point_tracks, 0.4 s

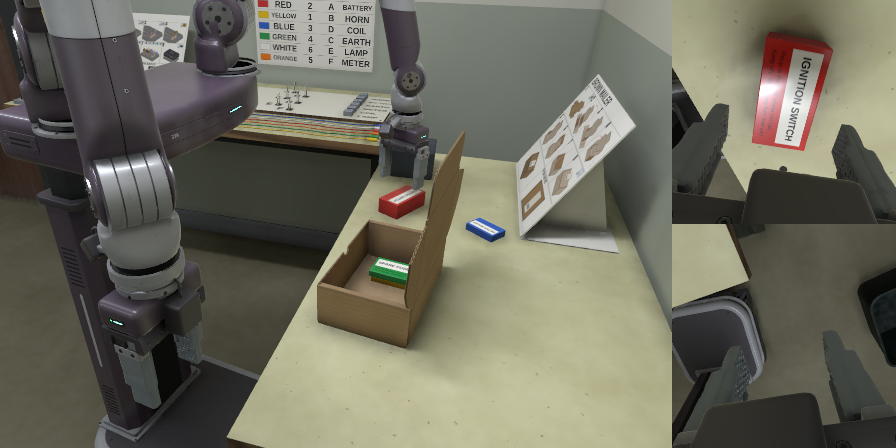R -184 162 560, -2 87 49, -41 45 -80, 60. L 148 -107 1149, -1 87 49, 71 35 -61, 84. Base. Camera 549, 1 -87 -49
0: (150.2, 282.0, 0.500)
1: (191.0, 347.2, 0.591)
2: (142.1, 396.4, 0.528)
10: (404.6, 124.6, 1.090)
11: (419.0, 182.8, 1.118)
12: (382.8, 169.2, 1.181)
base: (0.000, 0.000, 0.000)

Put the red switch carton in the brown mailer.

0: (150.9, 282.2, 0.500)
1: (191.5, 347.5, 0.591)
2: (142.6, 396.6, 0.528)
10: (404.7, 140.8, 1.108)
11: (419.0, 197.7, 1.136)
12: (383.1, 183.6, 1.199)
